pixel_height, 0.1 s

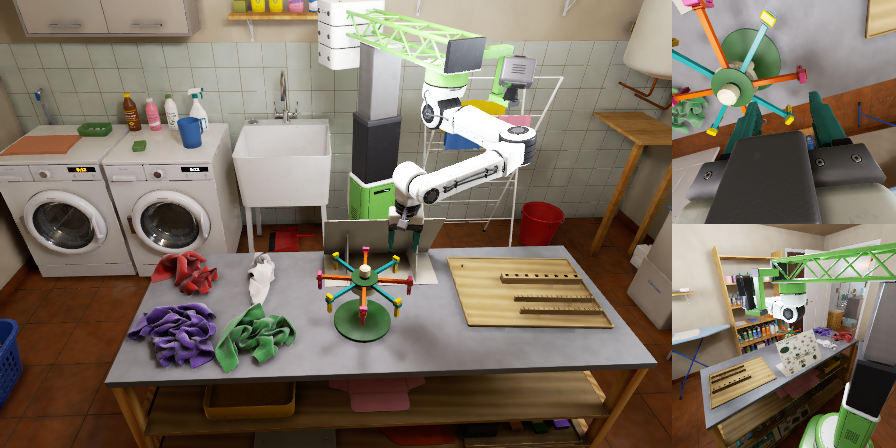R 200 760 1011, 0 100 0, 100 0 -9, 60. Base. Camera 1074, 0 56 83, 100 0 0

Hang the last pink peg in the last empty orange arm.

R391232354500500500500 B500500500
